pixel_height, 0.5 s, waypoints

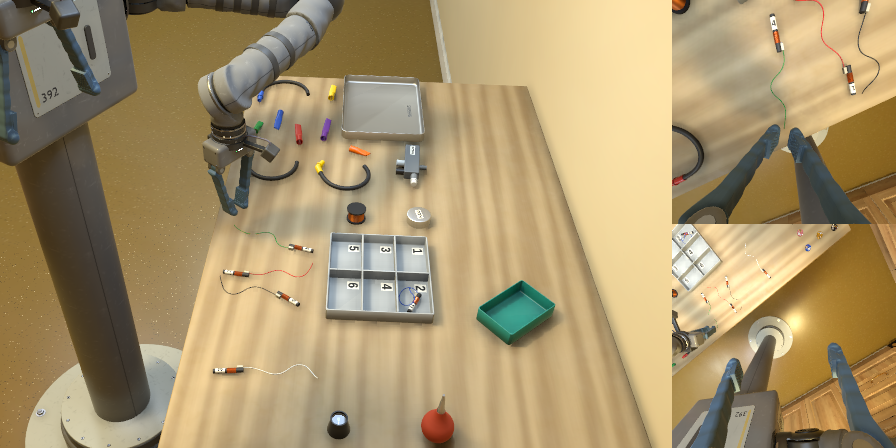R -359 487 798, 0 100 0, -49 0 -87, 124. L -176 881 1098, 1 100 -1, -63 0 -78, 13. Camera 944, 2 64 76, 100 -3 0

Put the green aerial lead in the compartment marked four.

R049107457 L232222013501498501500
